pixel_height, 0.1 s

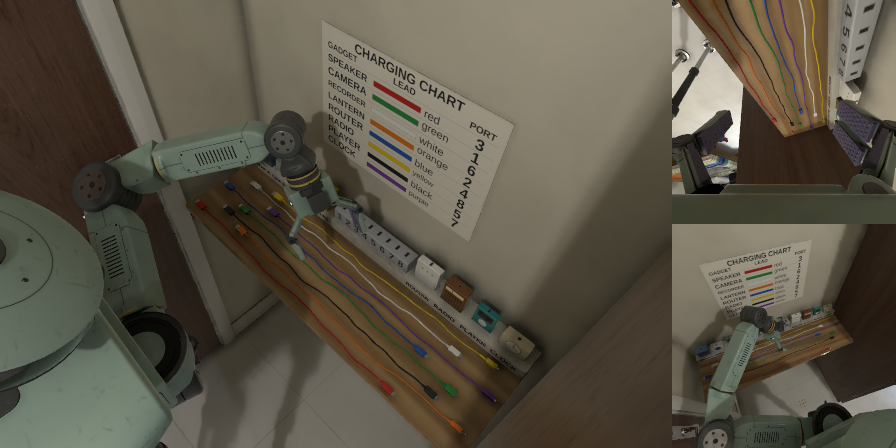R -1 783 568, 34 89 -31, 88 -17 45, 120. Base. Camera 960, 1 79 62, 100 -1 0

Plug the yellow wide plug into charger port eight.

R327238172505499505500
